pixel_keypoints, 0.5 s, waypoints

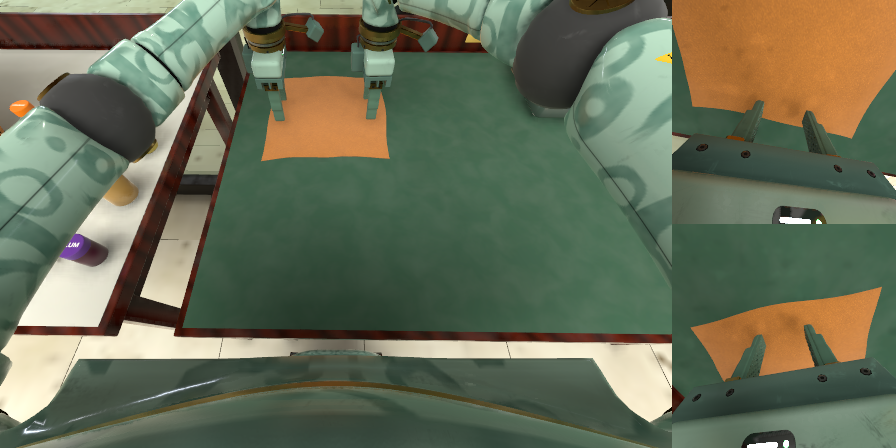R 73 -262 551, 0 46 89, 3 89 -46, 55. L -121 -258 548, -1 46 89, 3 89 -46, 55. Base. Head 0 63. Camera 1220, 0 -45 -89

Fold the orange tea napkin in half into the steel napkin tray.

R540244535 L433247536444349530446315528 B500500500
